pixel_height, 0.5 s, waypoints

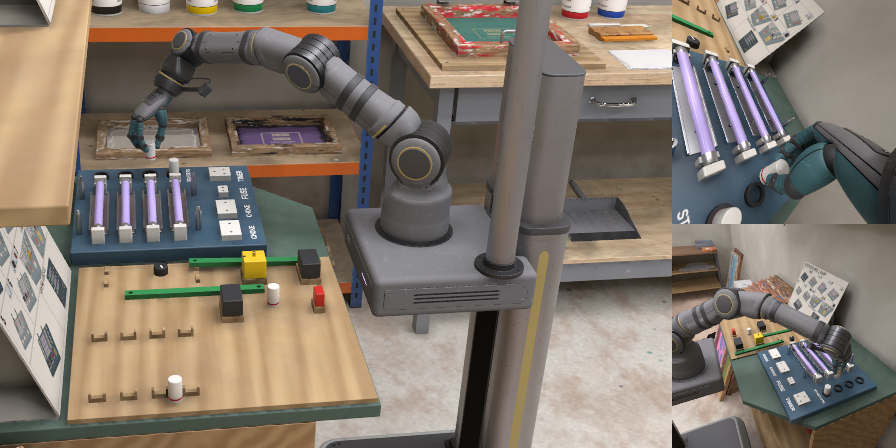R -339 858 1963, 0 100 0, -81 1 -59, 14, tips 13 24 104, 18 51 105, 3 51 105. Base. Camera 969, 2 46 89, 100 -5 0

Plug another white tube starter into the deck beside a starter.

R149153082499499501486t501512497i500492497m500497499 B500500500
